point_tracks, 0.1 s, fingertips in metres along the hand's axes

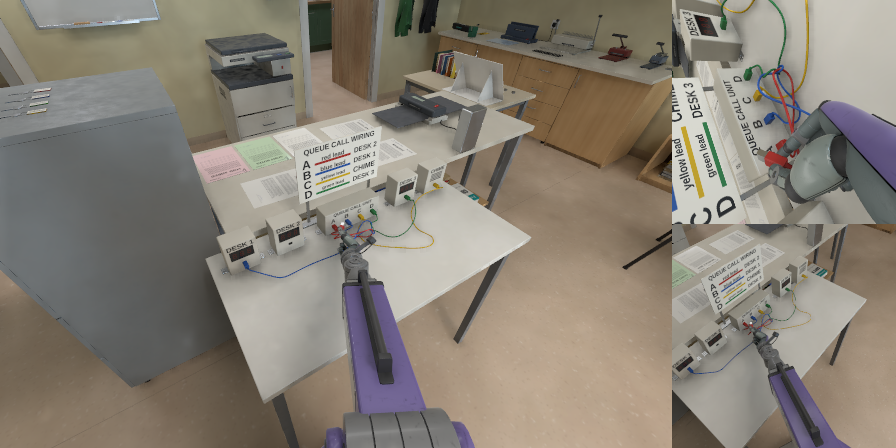R 19 24 1051, -49 -68 54, 45 33 83, 0, tips 16 39 121, 16 62 122, 7 33 70, -8 29 64, -17 31 56. Base. Camera 829, 0 -75 -66
0: (359.6, 256.1, 0.986)
1: (339.3, 229.2, 1.043)
2: (341.8, 231.0, 1.059)
3 thumb: (0.016, 0.039, 0.121)
4 index: (0.016, 0.062, 0.122)
5 middle: (0.007, 0.033, 0.070)
6 ring: (-0.008, 0.029, 0.064)
7 little: (-0.017, 0.031, 0.056)
base: (0.000, 0.000, 0.000)

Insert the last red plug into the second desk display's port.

0: (355.5, 256.2, 0.989)
1: (331.2, 231.3, 1.036)
2: (333.3, 233.2, 1.054)
3 thumb: (0.020, 0.056, 0.114)
4 index: (0.019, 0.043, 0.116)
5 middle: (0.007, 0.033, 0.069)
6 ring: (-0.008, 0.028, 0.064)
7 little: (-0.017, 0.031, 0.057)
